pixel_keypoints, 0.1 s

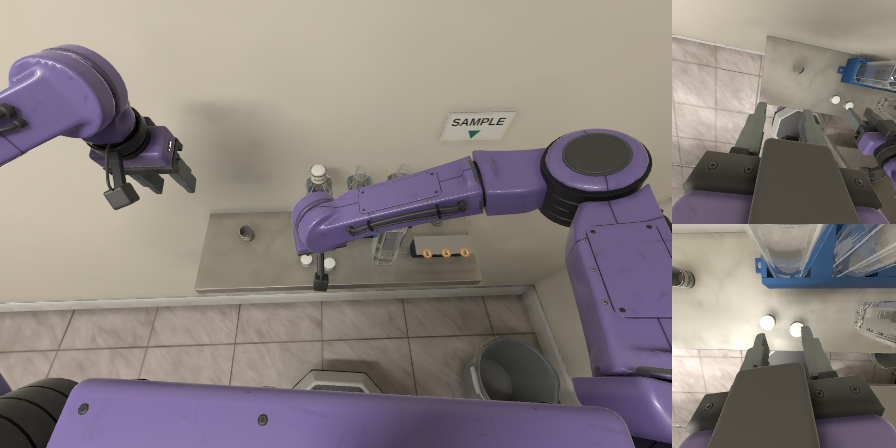R -36 49 674, -6 25 97, 98 -18 11, 44. L -275 -69 516, 0 33 94, 100 -3 2, 44. Base. Head 3 59. Camera 707, 0 -52 -85

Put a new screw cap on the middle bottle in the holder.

R469528572456544560483536561 L293376501 B500500500 E500500
